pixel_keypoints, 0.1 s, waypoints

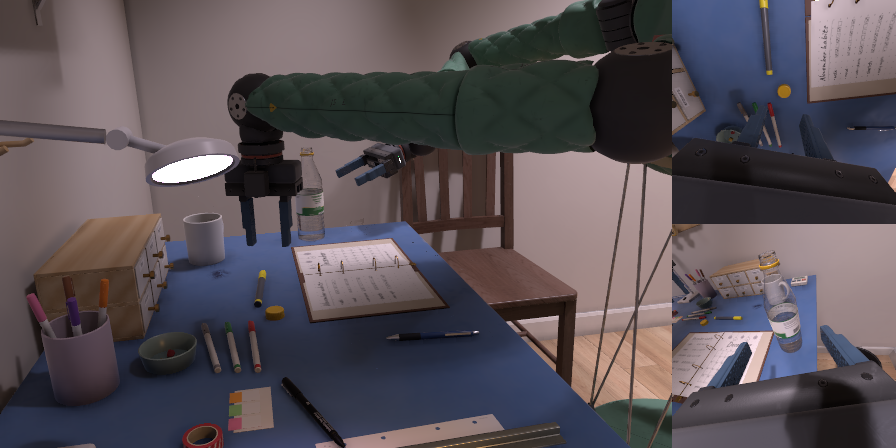R 35 -113 1326, -84 47 -26, -41 -25 88, 97. L -107 22 889, 4 96 29, 98 1 -19, 46. Camera 409, -4 -96 -29

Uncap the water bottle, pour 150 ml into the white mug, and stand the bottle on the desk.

done
